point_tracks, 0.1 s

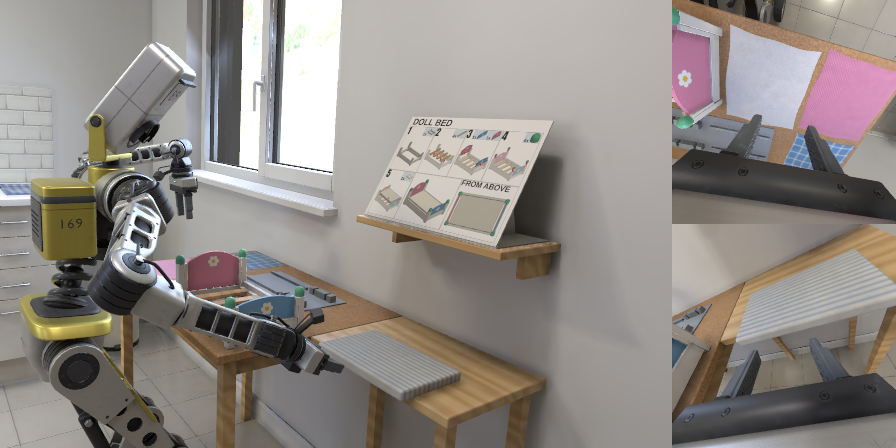R -21 293 1195, 53 37 76, 67 37 -65, 68. L -488 -34 1767, 2 97 23, -61 -17 78, 60. Base. Camera 547, 6 -98 -18
0: (292.7, 346.3, 1.103)
1: (312.3, 346.9, 1.223)
2: (338.8, 368.0, 1.166)
10: (181.1, 175.6, 1.740)
11: (179.3, 210.6, 1.799)
12: (189.0, 214.5, 1.736)
base: (0.000, 0.000, 0.000)

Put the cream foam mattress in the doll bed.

0: (292.0, 348.2, 1.103)
1: (313.4, 346.8, 1.222)
2: (337.4, 369.8, 1.167)
10: (181.2, 175.7, 1.740)
11: (179.3, 210.7, 1.799)
12: (189.1, 214.6, 1.736)
